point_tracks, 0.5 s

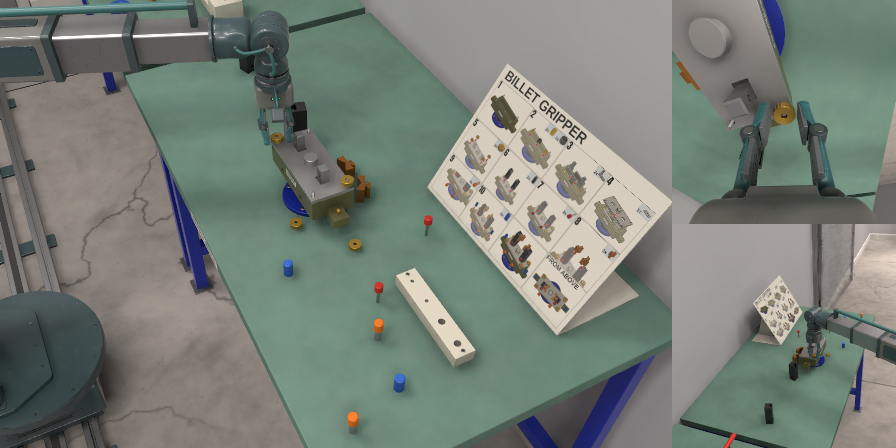R -120 -181 1429, 0 69 73, -98 14 -14, 31. Base. Camera 1027, 0 -69 -73
0: (272.4, 85.0, 1.341)
1: (288.2, 132.4, 1.432)
2: (263.6, 135.4, 1.425)
base: (0.000, 0.000, 0.000)

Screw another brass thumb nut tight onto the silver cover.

0: (272.3, 84.9, 1.341)
1: (278.8, 126.1, 1.446)
2: (273.0, 141.8, 1.411)
